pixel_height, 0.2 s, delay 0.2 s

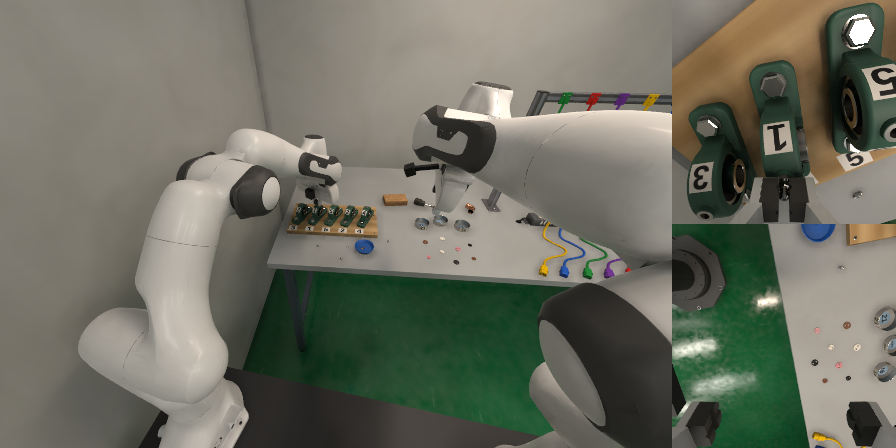R 271 388 578, -10 99 11, 26 -8 96, 80. L -80 625 905, -1 100 0, 80 0 -60, 6. Camera 725, 0 64 77, 100 0 0

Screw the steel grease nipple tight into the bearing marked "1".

R436197337 L316201100500503500510
